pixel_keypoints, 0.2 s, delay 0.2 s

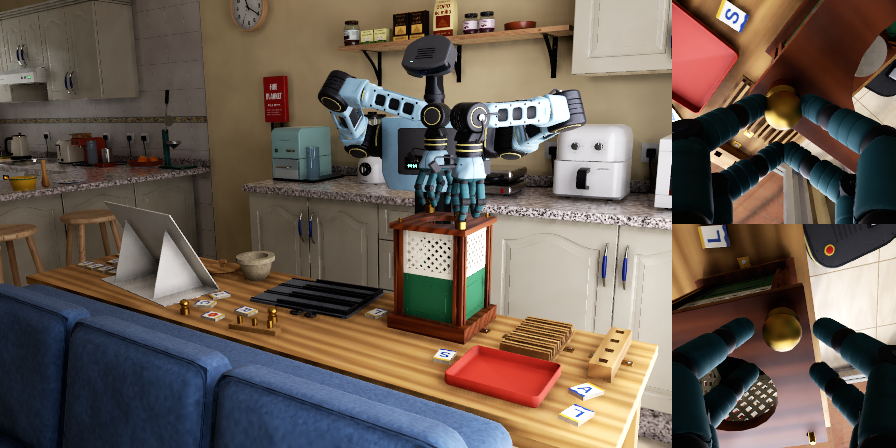R 264 -64 1544, 2 98 20, 73 -15 66, 39, tips 19 -28 131, 19 27 131, -19 27 131, -19 -27 131. L 304 -23 1341, 2 98 21, -7 -21 98, 19, tips 19 17 130, 19 -18 130, -19 -5 126, -19 5 126. Base. Camera 556, -2 -98 -20

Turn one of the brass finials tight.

R599394511601463508595459514i500500500m500500500r500500500 L631406492631483485627486498t500476488i500539476m500524483r500476483 B500500500
